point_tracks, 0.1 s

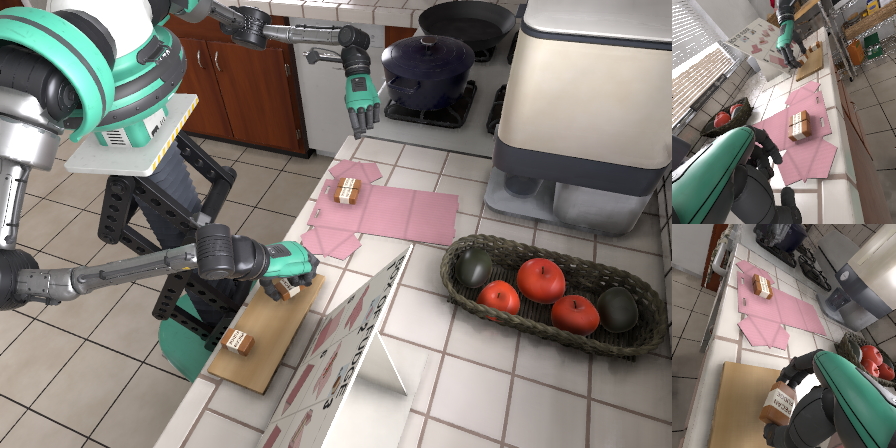R -82 111 838, 10 68 73, 77 -51 38, 45, tips 15 13 124, 24 74 125, 6 73 125, -10 41 59, -21 40 53. L 50 -213 1101, 8 80 60, -6 -59 80, 18, tips 17 -24 106, 17 -70 108, 6 -43 74, -10 -40 66, -21 -39 60. Base. Camera 723, -8 -68 -72
0: (278.1, 240.5, 0.751)
1: (275.9, 293.4, 0.825)
2: (304.6, 273.3, 0.850)
3: (0.015, 0.013, 0.124)
4: (0.024, 0.074, 0.125)
5: (0.006, 0.073, 0.125)
6: (-0.010, 0.041, 0.059)
7: (-0.021, 0.040, 0.053)
10: (352.8, 85.9, 1.029)
11: (355.0, 131.1, 1.116)
12: (356.5, 138.0, 1.085)
13: (0.017, -0.024, 0.106)
14: (0.017, -0.070, 0.108)
15: (0.006, -0.043, 0.074)
16: (-0.010, -0.040, 0.066)
17: (-0.021, -0.039, 0.060)
base: (0.000, 0.000, 0.000)

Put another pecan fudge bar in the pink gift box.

0: (279.1, 220.3, 0.738)
1: (279.7, 273.2, 0.816)
2: (303.1, 258.7, 0.834)
3: (0.015, 0.028, 0.123)
4: (0.024, 0.068, 0.124)
5: (0.007, 0.068, 0.124)
6: (-0.010, 0.042, 0.057)
7: (-0.021, 0.041, 0.052)
10: (352.7, 85.8, 1.029)
11: (354.8, 131.0, 1.116)
12: (356.4, 137.9, 1.085)
15: (0.006, -0.043, 0.075)
16: (-0.009, -0.040, 0.066)
